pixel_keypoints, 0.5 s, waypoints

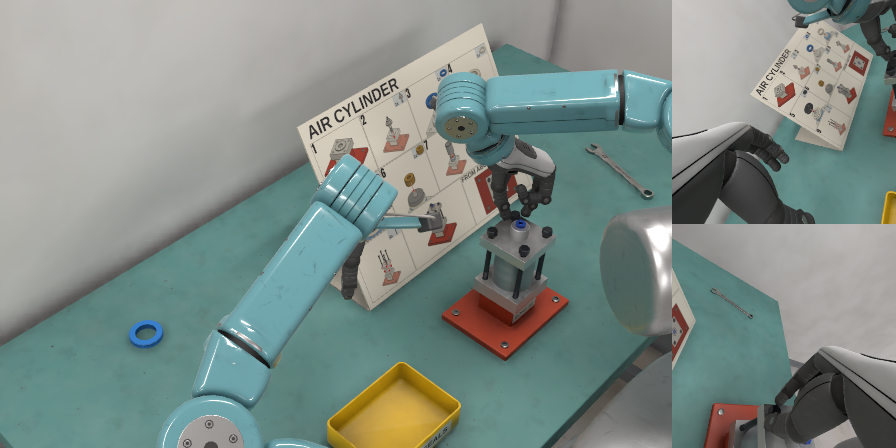R 257 -20 1293, 0 76 66, 98 -12 14, 6, tips 15 32 125, 15 61 126, 6 44 74. L 4 51 1117, 0 75 66, 27 64 -72, 63, tips 15 -8 125, 21 -86 126, 4 -86 126. Base. Camera 1005, 0 -75 -66

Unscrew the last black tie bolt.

R690374499671477501685476498t501510497i502489498m500500499 L503448500512598498493526501t500500500i500500500m500501499 B500500500
